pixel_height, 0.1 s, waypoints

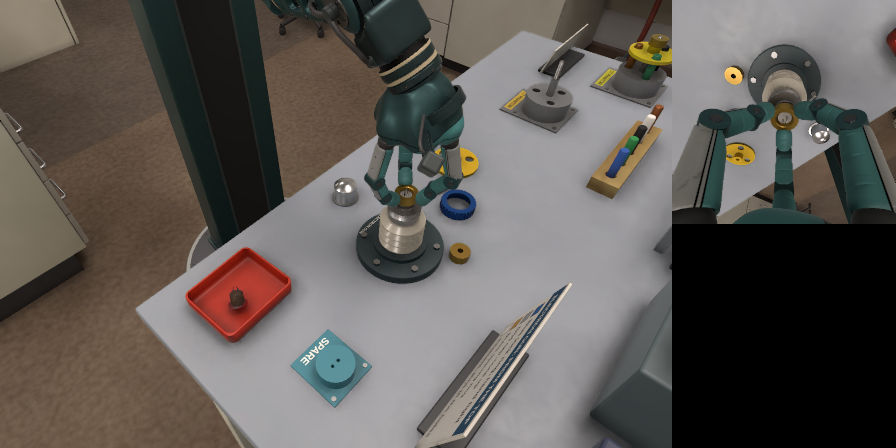R 83 397 414, 0 100 0, -87 0 50, 24, tips 0 -20 152, 18 10 152, -18 10 152. Base. Camera 516, -2 74 67, 100 2 0

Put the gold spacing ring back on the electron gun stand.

R406193112500501501485t500508497i490495495m510494495 B500500500
